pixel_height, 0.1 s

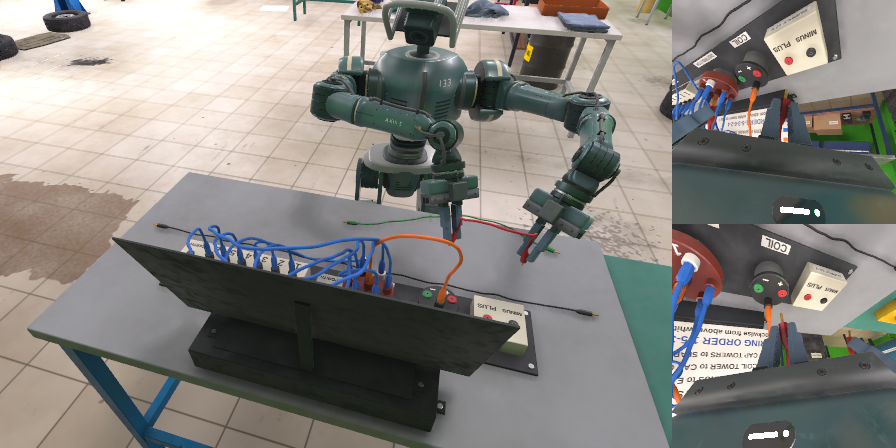R 252 557 622, 12 86 -49, 96 2 26, 12. L 393 556 563, -44 85 -30, 57 1 -82, 12. Base. Camera 779, 0 65 76, 100 -1 0

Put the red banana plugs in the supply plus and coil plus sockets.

R453251191488500497488 L515272181492500510488 B500500500
